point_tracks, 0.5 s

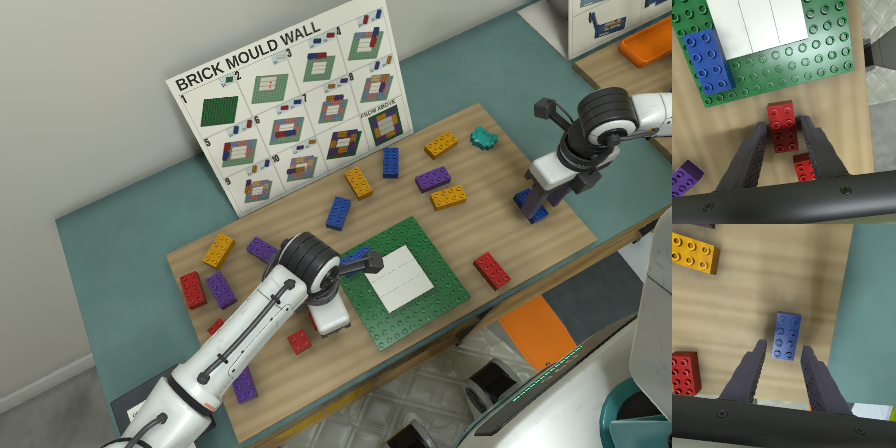R 381 -36 847, 6 42 90, 91 -41 12, 46. L -16 159 806, 7 43 90, 40 82 -42, 45. Base. Camera 834, -6 -42 -90
0: (565.1, 169.7, 0.738)
1: (524.7, 210.8, 0.843)
2: (554.7, 196.6, 0.851)
10: (319.4, 293.0, 0.698)
11: (333.4, 329.6, 0.792)
12: (319.1, 296.3, 0.819)
base: (0.000, 0.000, 0.000)

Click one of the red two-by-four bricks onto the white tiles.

0: (565.2, 169.7, 0.738)
1: (524.7, 210.8, 0.843)
2: (554.7, 196.6, 0.851)
10: (320.1, 293.4, 0.697)
11: (329.3, 319.7, 0.800)
12: (323.3, 305.8, 0.811)
